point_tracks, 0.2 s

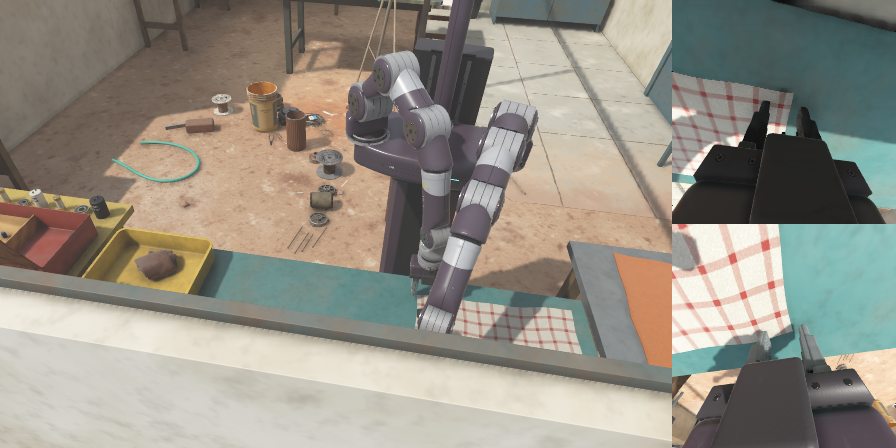R 250 191 1269, -1 73 68, -99 -12 11, 42. L 209 368 1075, 0 73 68, -99 -11 12, 40. Base. Camera 1032, 3 -73 -68
0: (428.6, 261.4, 1.187)
1: (432.8, 290.9, 1.266)
2: (411.1, 287.9, 1.272)
10: (428.1, 347.9, 0.993)
11: (408.7, 372.5, 1.079)
12: (433.6, 376.1, 1.072)
base: (0.000, 0.000, 0.000)

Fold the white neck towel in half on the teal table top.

0: (427.2, 268.8, 1.196)
1: (429.6, 297.4, 1.275)
2: (411.9, 295.0, 1.281)
10: (426.8, 355.6, 1.005)
11: (409.6, 379.7, 1.090)
12: (430.2, 382.7, 1.084)
